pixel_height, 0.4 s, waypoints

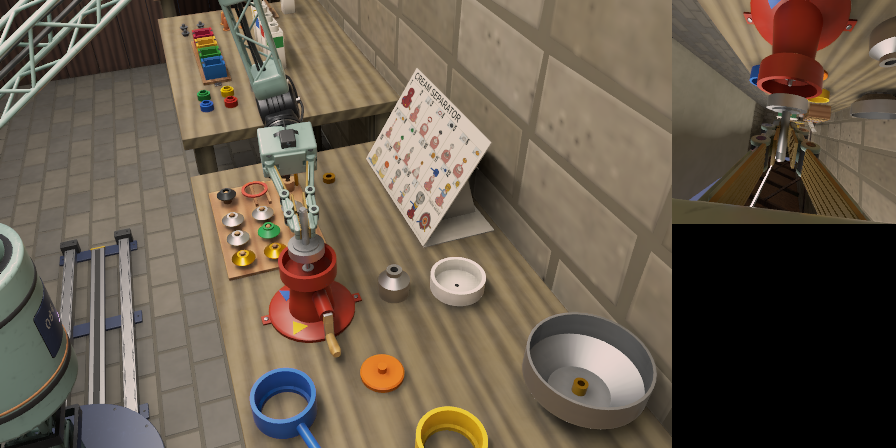R -96 755 944, 19 29 -94, 98 0 20, 14. Camera 974, -3 62 78, 100 4 0

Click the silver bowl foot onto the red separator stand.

R302226215500501500493
